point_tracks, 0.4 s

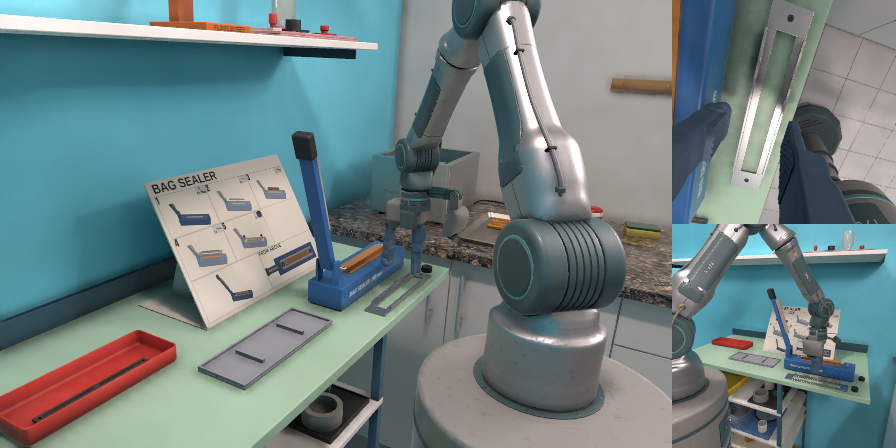R 171 95 1224, 0 96 27, 86 13 -49, 53. Base. Camera 514, 4 -95 -30
0: (413.8, 213.5, 1.192)
1: (396.9, 263.2, 1.242)
2: (427.5, 268.8, 1.206)
base: (0.000, 0.000, 0.000)

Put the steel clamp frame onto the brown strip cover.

0: (413.8, 220.2, 1.195)
1: (396.6, 269.3, 1.245)
2: (427.0, 275.4, 1.209)
